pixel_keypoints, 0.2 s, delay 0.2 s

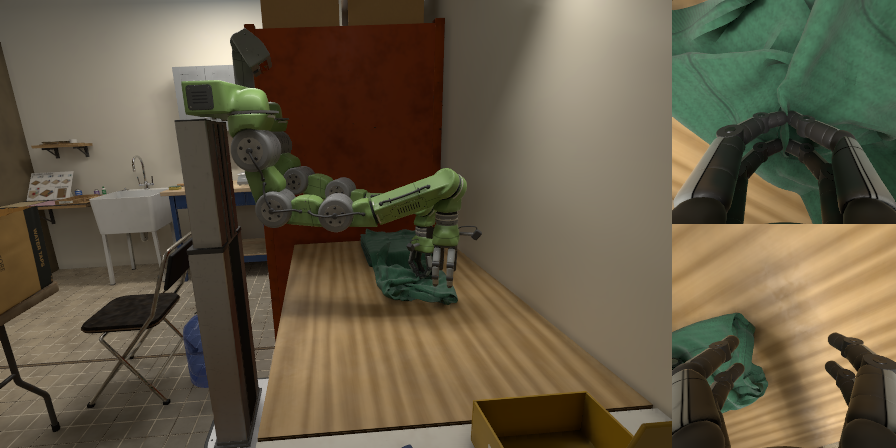R 309 142 991, 5 97 24, -39 24 -89, 99, tips 18 -58 146, 18 57 147, -18 58 147, -18 -57 146. L 315 181 1257, 4 97 25, -65 -16 75, 0, tips 18 8 145, 18 -4 143, -18 -7 145, -18 7 144. Base. Camera 533, -5 -97 -25

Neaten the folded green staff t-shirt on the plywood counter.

R608512500609561504605586496t500500500i500500500m500500500r500500500 L587527498t500481489i500525484m500530482r500471482 B500500500
